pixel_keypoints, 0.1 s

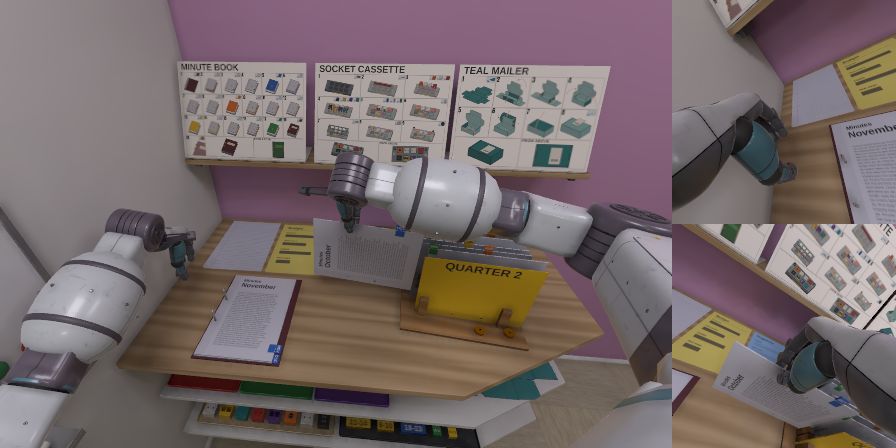R 39 2 807, 2 74 67, 21 -66 72, 0, tips 21 51 153, 34 68 154, 9 68 154. L -429 118 860, -1 80 60, 25 59 -77, 52, tips 21 -22 153, 30 -94 154, 6 -95 154. Base. Head -26 34. Camera 734, 0 -83 -56

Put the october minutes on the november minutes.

R497433500495493498497487498t503526489i497488494m498488493 L336511499348574495351545503t500500500i500500500m500500500 B500500500
